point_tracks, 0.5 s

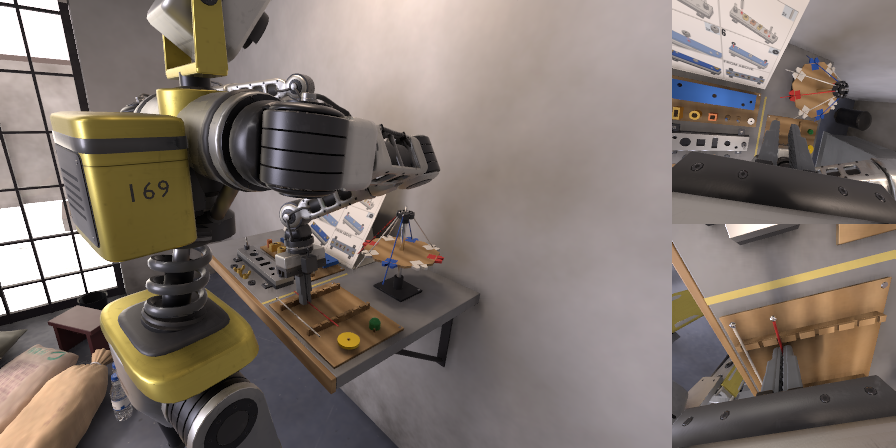R -75 180 794, 8 98 20, 78 -18 60, 2. L -15 -160 881, 37 90 23, 58 -3 -82, 14. Base. Camera 454, 3 -95 -32
0: (299.2, 249.7, 0.770)
1: (300.3, 298.8, 0.787)
2: (307.8, 295.9, 0.800)
10: (312.5, 120.1, 0.853)
11: (333.1, 162.5, 0.867)
12: (326.0, 164.7, 0.895)
base: (0.000, 0.000, 0.000)

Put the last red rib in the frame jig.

0: (331.9, 218.2, 0.730)
1: (327.7, 269.3, 0.756)
2: (334.2, 267.1, 0.769)
10: (312.5, 120.0, 0.853)
11: (333.1, 162.4, 0.867)
12: (326.0, 164.7, 0.894)
